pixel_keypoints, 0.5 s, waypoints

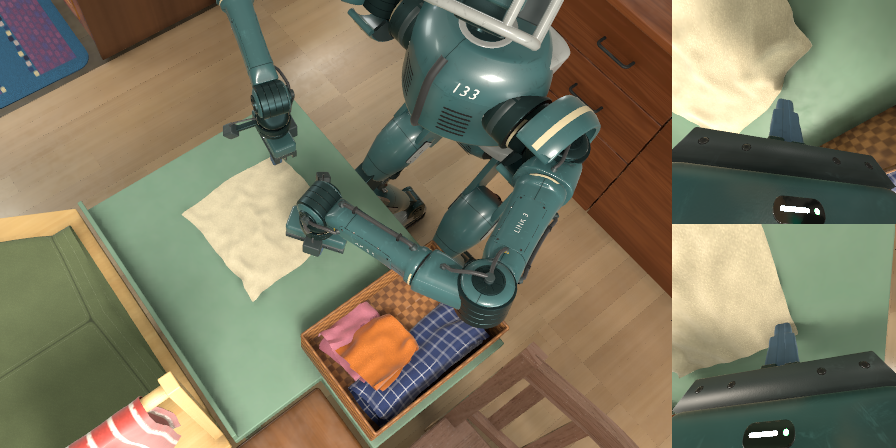R -127 -140 1380, -4 42 90, -46 -81 36, 0. L -37 47 1267, -5 38 92, 95 30 -7, 0. Base. Camera 1212, 4 -42 -91

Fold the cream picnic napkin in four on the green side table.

R437354502443408501437394503 L496498499496526503484529499
